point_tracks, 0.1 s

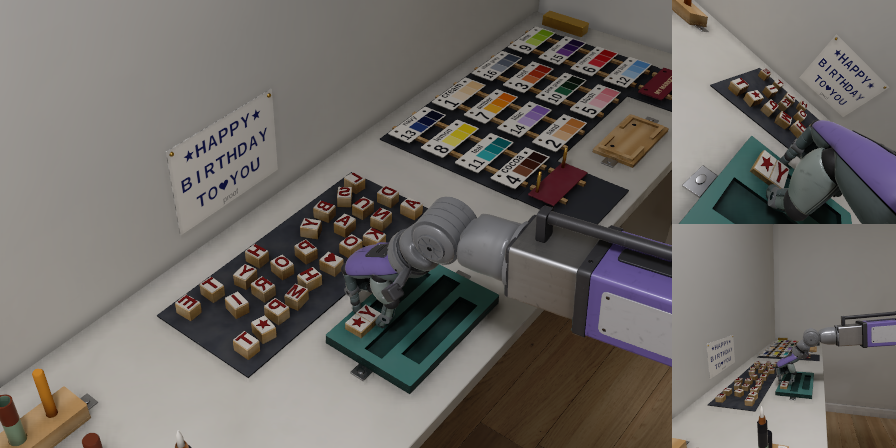R 45 126 1276, 2 77 64, -76 -40 51, 12, tips 15 23 122, 15 67 123, 7 33 70, -8 29 64, -17 31 57. Base. Camera 1743, -2 -77 -64
0: (366.5, 247.5, 1.200)
1: (375.0, 315.3, 1.268)
2: (357.8, 305.4, 1.284)
3: (0.015, 0.023, 0.122)
4: (0.015, 0.067, 0.123)
5: (0.007, 0.033, 0.070)
6: (-0.008, 0.029, 0.064)
7: (-0.017, 0.031, 0.057)
base: (0.000, 0.000, 0.000)

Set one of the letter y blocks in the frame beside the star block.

0: (366.6, 247.5, 1.200)
1: (376.9, 316.3, 1.267)
2: (356.1, 304.4, 1.286)
3: (0.015, 0.019, 0.122)
4: (0.015, 0.073, 0.123)
5: (0.007, 0.033, 0.074)
6: (-0.008, 0.029, 0.068)
7: (-0.017, 0.031, 0.060)
